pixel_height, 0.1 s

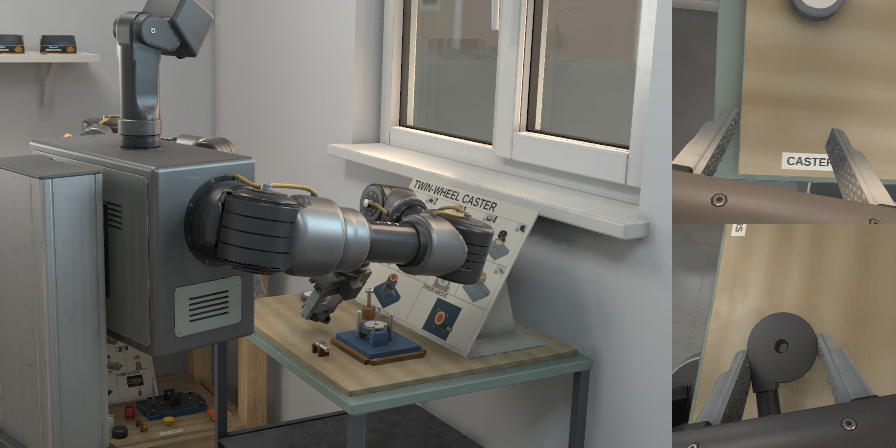R -19 571 1874, -42 81 42, 71 0 71, 55. L -163 573 2050, 31 95 11, 34 0 -94, 76. Base. Camera 631, 0 21 98, 100 -2 0

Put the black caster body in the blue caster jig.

R331293095500507500488 L252283059
